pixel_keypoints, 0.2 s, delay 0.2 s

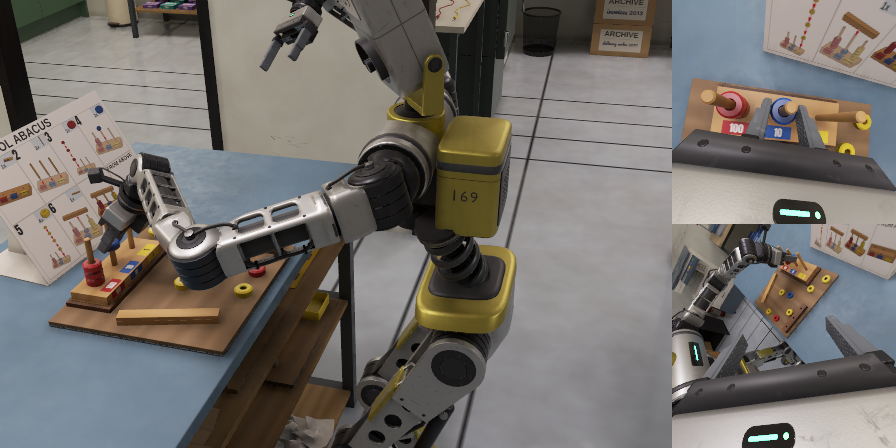R -125 -362 1765, -41 86 -32, -58 3 82, 110. L -449 34 1598, -52 63 58, 36 -46 81, 35. Base. Camera 885, -3 -88 -48

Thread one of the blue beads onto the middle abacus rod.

R466191500 L301493512286540509272557515 B500500500
